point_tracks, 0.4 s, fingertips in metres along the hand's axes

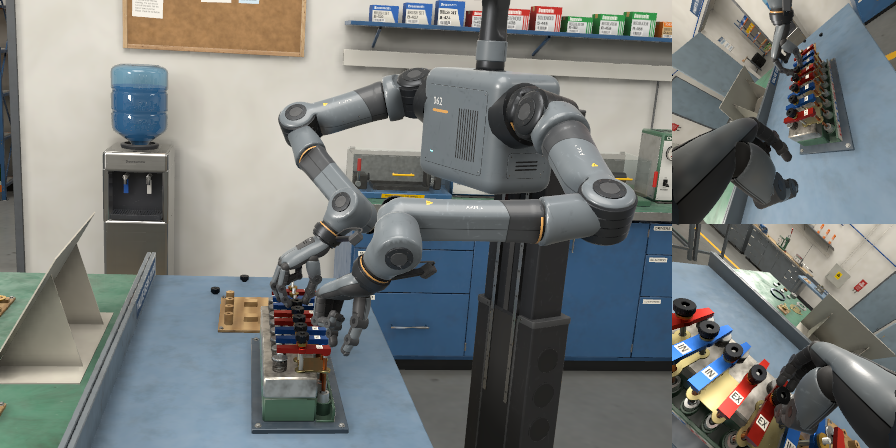R -82 158 1673, -6 97 23, -97 -1 -23, 23, tips 10 27 122, 25 66 124, 6 68 125, -13 41 57. L 4 199 1345, -19 98 11, 66 21 -73, 13, tips 16 -26 123, 25 -67 125, 6 -43 74, -13 -40 67. Base. Camera 719, 5 -97 -23
0: (298.6, 243.2, 1.645)
1: (305.8, 298.4, 1.678)
2: (285.6, 298.7, 1.669)
3 thumb: (0.010, 0.027, 0.122)
4 index: (0.025, 0.066, 0.124)
5 middle: (0.006, 0.068, 0.125)
6 ring: (-0.013, 0.041, 0.057)
10: (350.6, 272.1, 1.332)
11: (343.6, 344.3, 1.334)
12: (330.9, 338.2, 1.357)
13 thumb: (0.016, -0.026, 0.123)
14 index: (0.025, -0.067, 0.125)
15 middle: (0.006, -0.043, 0.074)
16 ring: (-0.013, -0.040, 0.067)
base: (0.000, 0.000, 0.000)

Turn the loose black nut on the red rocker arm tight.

0: (298.4, 243.4, 1.648)
1: (302.2, 296.6, 1.691)
2: (289.4, 301.0, 1.659)
3 thumb: (0.011, 0.028, 0.122)
4 index: (0.025, 0.063, 0.123)
5 middle: (0.006, 0.067, 0.124)
6 ring: (-0.013, 0.042, 0.057)
10: (350.5, 272.1, 1.331)
11: (343.6, 344.4, 1.333)
12: (330.8, 338.2, 1.357)
16 ring: (-0.013, -0.040, 0.066)
